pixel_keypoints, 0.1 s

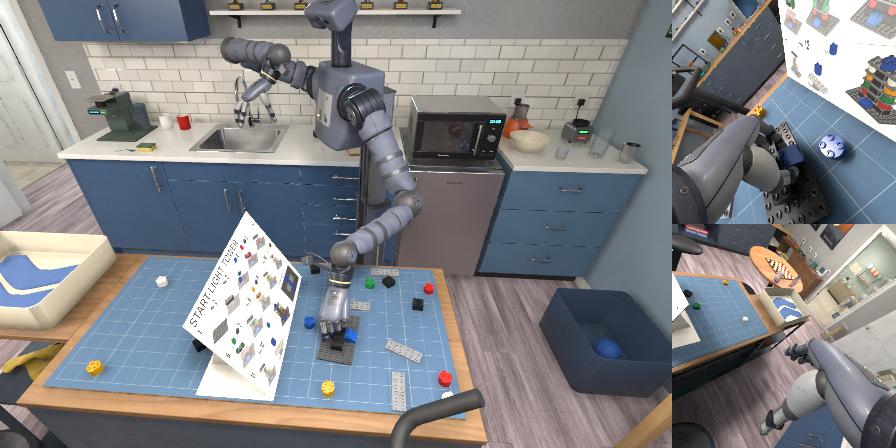R -270 -354 1156, 1 82 57, -91 24 -33, 96, tips 15 -12 123, 21 106 124, 4 106 125, -13 107 122, -28 104 102. L -16 298 942, 3 82 57, 27 -55 79, 18, tips 17 -24 124, 15 -69 125, 7 -45 62, -11 -43 56, -22 -42 51. Base. Camera 819, -1 -82 -57

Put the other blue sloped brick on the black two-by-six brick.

R416291499 L492613500496648504491668497t500506500i500495500m500500502r500501502l500501502 B500500500
